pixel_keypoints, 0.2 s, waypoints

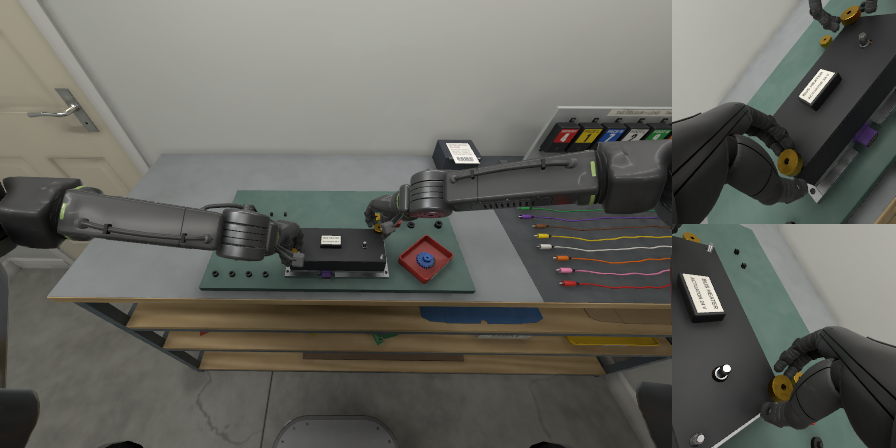R 102 11 613, 1 67 75, -50 -64 58, 32, tips 12 17 105, 20 62 105, 6 62 105, -8 34 55, -18 33 49. L -97 66 564, 0 67 75, -26 72 -64, 33, tips 12 -16 105, 20 -61 105, 6 -62 105, -8 -34 55, -18 -33 49. Base. Head 0 49. Camera 559, 0 -66 -75

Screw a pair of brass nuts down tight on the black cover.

R549449500553512508531496496t500500500i500500500m500500500r500500500l500500502 L447486499457558496454526504t500501500i500500500m500500500r500501501l501500501 B500500500 E500500
